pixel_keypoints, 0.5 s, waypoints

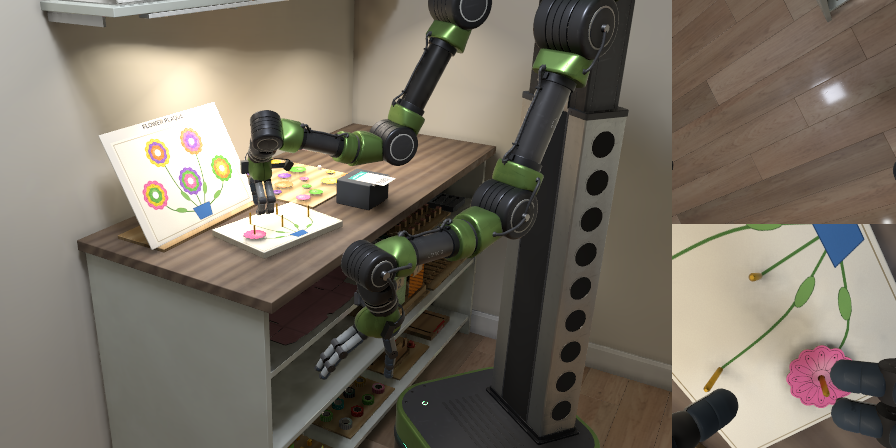R -191 -36 1789, -2 92 40, 35 38 -85, 48, tips 0 -33 129, 12 32 131, -12 32 131. L 40 276 1347, -35 87 35, 86 14 50, 126, tips 0 75 145, 12 -74 147, -12 -74 147. Base. Camera 1538, 1 -92 -39

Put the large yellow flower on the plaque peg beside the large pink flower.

R458369595455425593460439591i500500500m500500500 L543637500551718500487713500 B500500500
